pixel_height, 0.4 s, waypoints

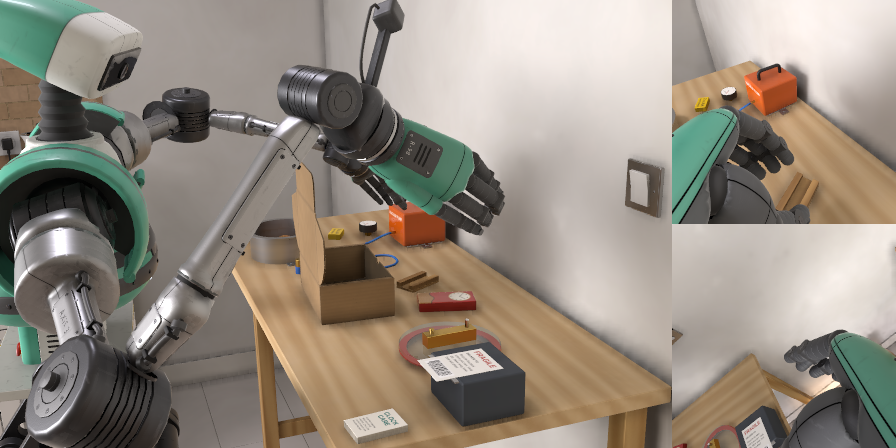R 111 203 840, 16 45 88, 87 35 -34, 96, tips 15 -12 123, 21 106 124, 4 106 125, -13 107 122, -28 104 102. L 117 427 1579, 56 82 10, 1 11 -99, 38, tips 15 -21 124, 21 -73 125, 4 -74 125, -12 -74 122, -28 -76 109. Base. Camera 659, -1 29 96, 100 4 0

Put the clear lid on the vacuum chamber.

R443175455500500500500 L417237192503479509501t500500500i500500500m500500500r500500500l500500500 B500500500
